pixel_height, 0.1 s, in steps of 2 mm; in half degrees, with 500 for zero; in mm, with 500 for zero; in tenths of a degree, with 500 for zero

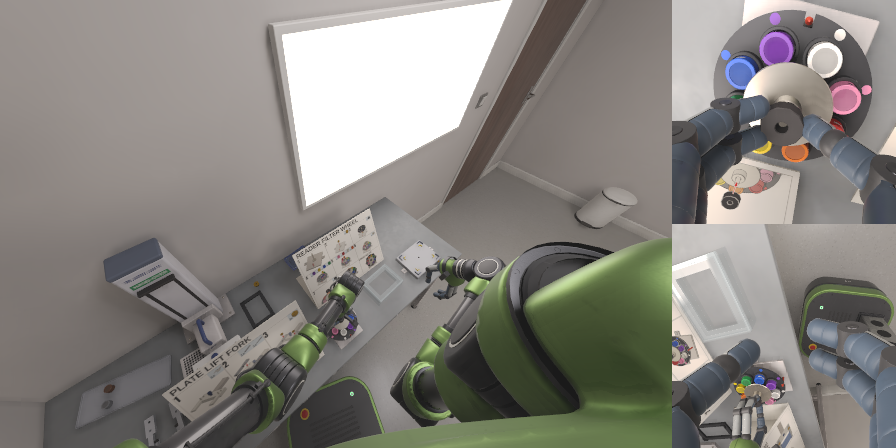R 347 751 342, -15 99 2, 48 9 -87, 32, tips 0 -25 146, 12 24 146, -12 24 146. L 17 933 291, 8 99 8, -69 11 -71, 20, tips 0 19 146, 12 -18 146, -12 -17 146. Base. Camera 1823, 0 77 64, 100 0 0

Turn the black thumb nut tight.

R433285536t500499499i500500500m500500500 L339316445501577501485t500488496i500507498m500505498 B500500500
